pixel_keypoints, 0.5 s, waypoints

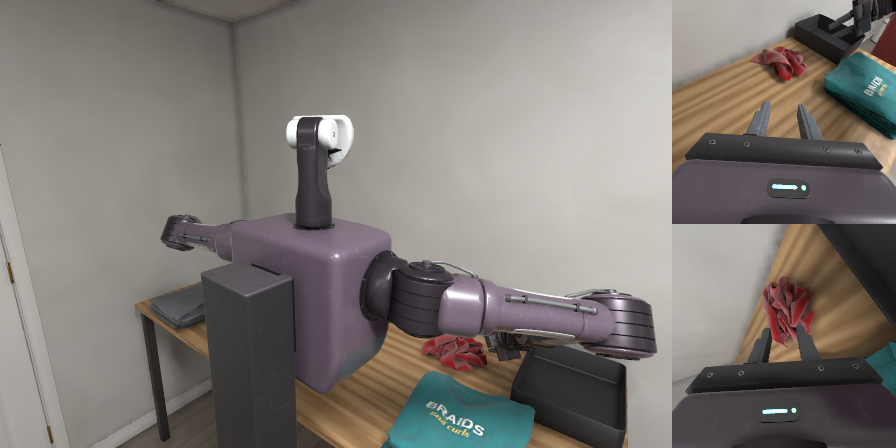R 477 365 1076, 2 40 92, 17 90 -40, 36. L 22 254 1211, 87 46 17, 7 23 -97, 39. Base. Camera 779, 0 -97 -24

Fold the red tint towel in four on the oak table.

R669668498649660499655688499 L475585499506613499505602499 B534528499
